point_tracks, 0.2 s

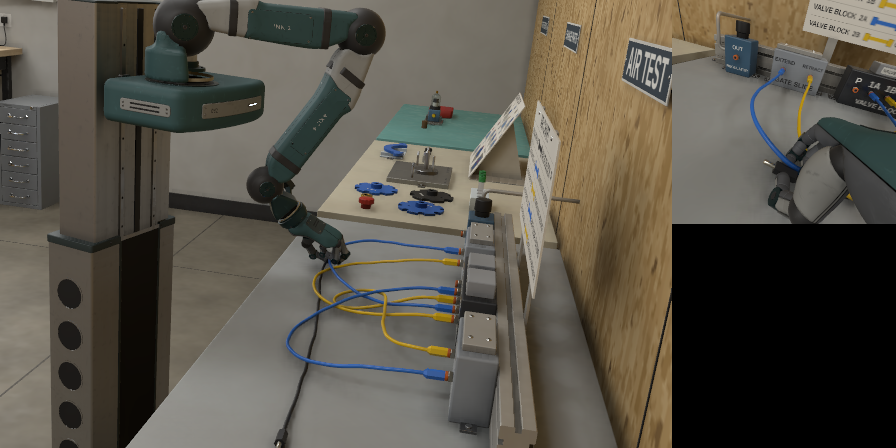R -19 85 1739, 7 74 67, 94 19 -30, 0, tips 17 38 105, 18 59 106, 6 45 63. Base. Camera 582, 9 -96 -28
0: (322.1, 221.1, 1.658)
1: (322.1, 261.0, 1.742)
2: (330.6, 262.8, 1.736)
3: (0.017, 0.038, 0.105)
4: (0.018, 0.059, 0.106)
5: (0.006, 0.045, 0.063)
base: (0.000, 0.000, 0.000)

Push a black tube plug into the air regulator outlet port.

0: (329.8, 217.1, 1.677)
1: (328.4, 255.9, 1.763)
2: (337.0, 257.6, 1.758)
3: (0.019, 0.049, 0.099)
4: (0.020, 0.047, 0.101)
5: (0.006, 0.046, 0.060)
